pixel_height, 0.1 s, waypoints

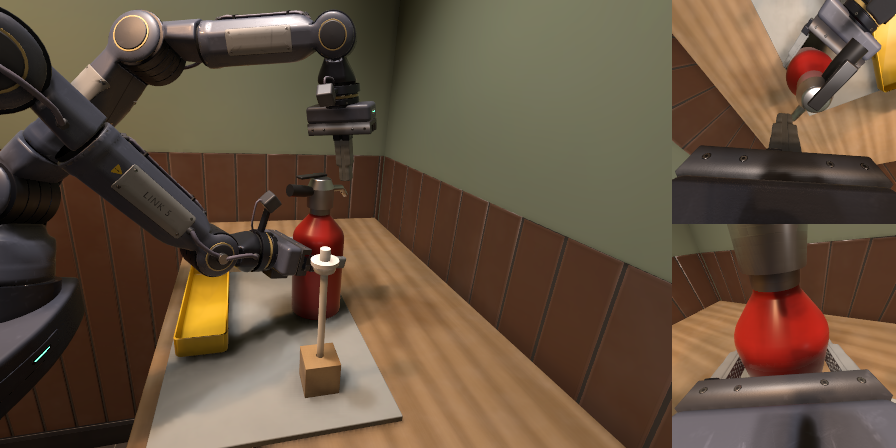R -12 285 645, 73 26 63, 65 0 -76, 93. L 26 134 662, 14 99 7, -94 11 33, 0. Base. Camera 412, 2 33 94, 100 -6 0

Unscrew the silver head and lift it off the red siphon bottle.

R320251127500500500489 L342163295497497498540 B499500500
